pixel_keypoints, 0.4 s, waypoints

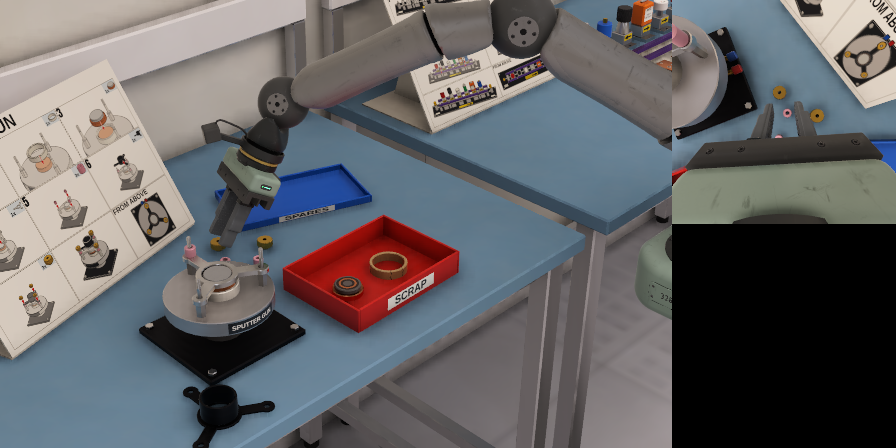R -173 14 1711, -43 87 26, -44 -45 77, 29. Base. Camera 1810, -2 -86 -51

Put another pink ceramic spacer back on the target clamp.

R421448518396560517384538516 B500500500
